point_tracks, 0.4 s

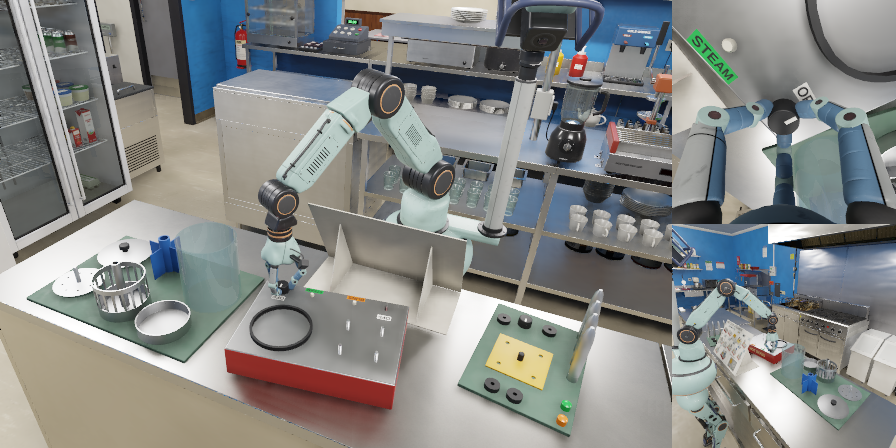R -138 160 1212, -2 87 49, -98 9 -20, 25, tips 0 -21 145, 17 11 144, -18 10 144. Base. Camera 852, 3 -86 -50
0: (279.5, 245.7, 1.153)
1: (289.9, 284.3, 1.216)
2: (272.3, 286.3, 1.207)
3: (0.000, -0.021, 0.145)
4: (0.017, 0.011, 0.144)
5: (-0.018, 0.010, 0.144)
base: (0.000, 0.000, 0.000)

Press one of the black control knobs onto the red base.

0: (279.6, 244.5, 1.151)
1: (287.6, 283.3, 1.214)
2: (275.3, 284.8, 1.207)
3: (0.000, -0.006, 0.138)
4: (-0.001, 0.000, 0.134)
5: (0.000, 0.000, 0.134)
